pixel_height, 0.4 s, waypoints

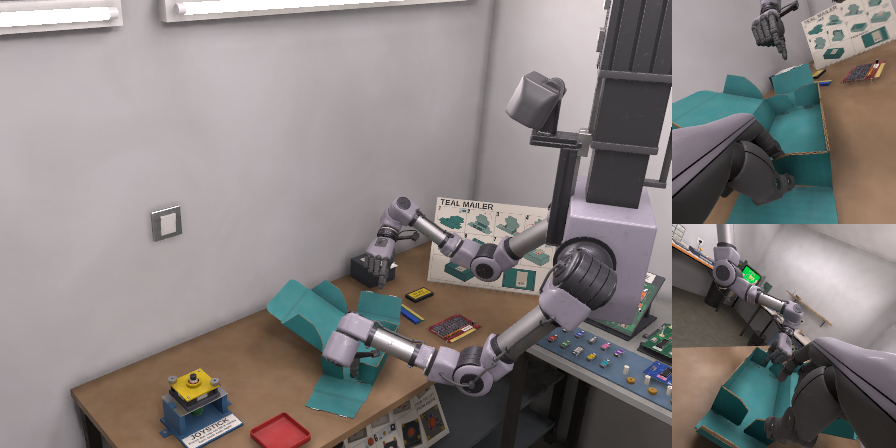R 154 953 1732, -12 94 -33, -32 -35 -88, 29, tips 15 16 124, 23 77 125, 5 43 74, -11 40 66, -27 37 59. L 75 1084 1470, 22 96 19, 11 17 -98, 0, tips 13 -38 124, 21 -49 125, 5 -45 63, -12 -43 56, -28 -40 51. Base. Camera 1119, 1 40 92, 100 -2 0

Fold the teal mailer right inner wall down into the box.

R380282166t500500500i500500500m500500500r500500500l500500500 L354373025499499507500t504482493i498518491m500500500r500501500l500500500 B500500500
